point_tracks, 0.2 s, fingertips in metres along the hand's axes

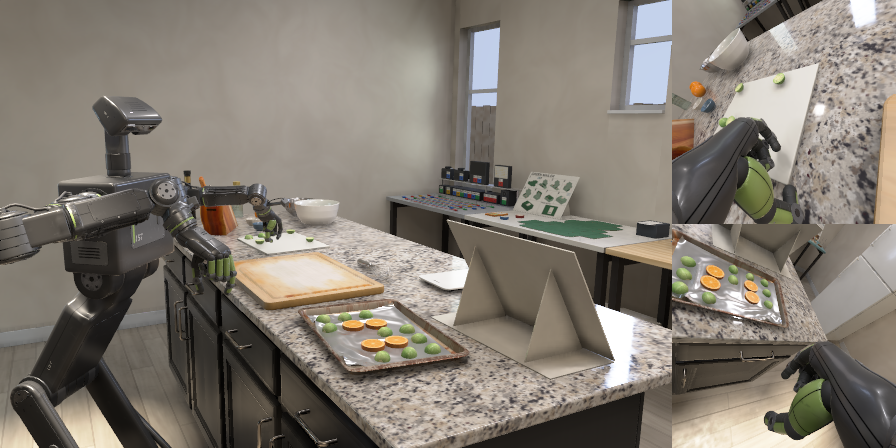R -262 138 1257, 0 98 18, 97 5 -23, 30, tips 15 15 125, 15 78 125, 7 44 74, -9 41 66, -21 39 60. L -237 69 2249, 0 98 18, -32 17 -93, 30, tips 16 -16 107, 16 -77 108, 7 -44 75, -10 -40 66, -22 -39 59. Base. Camera 534, 0 -98 -18
0: (211.1, 232.3, 1.236)
1: (202.3, 286.2, 1.263)
2: (223.8, 287.9, 1.251)
3 thumb: (0.015, 0.015, 0.125)
4 index: (0.015, 0.078, 0.125)
5 middle: (0.007, 0.044, 0.074)
6 ring: (-0.009, 0.041, 0.066)
7 little: (-0.021, 0.039, 0.060)
10: (272.7, 210.2, 2.228)
11: (270.6, 242.3, 2.226)
12: (276.1, 239.7, 2.272)
13 thumb: (0.016, -0.016, 0.107)
14 index: (0.016, -0.077, 0.108)
15 middle: (0.007, -0.044, 0.075)
16 ring: (-0.010, -0.040, 0.066)
17 little: (-0.022, -0.039, 0.059)
base: (0.000, 0.000, 0.000)

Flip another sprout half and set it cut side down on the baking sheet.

3 thumb: (0.016, 0.016, 0.125)
7 little: (-0.021, 0.039, 0.059)
10: (267.2, 207.7, 2.289)
11: (265.8, 238.9, 2.287)
12: (269.9, 236.4, 2.335)
14 index: (0.016, -0.078, 0.108)
15 middle: (0.007, -0.044, 0.074)
17 little: (-0.021, -0.039, 0.059)
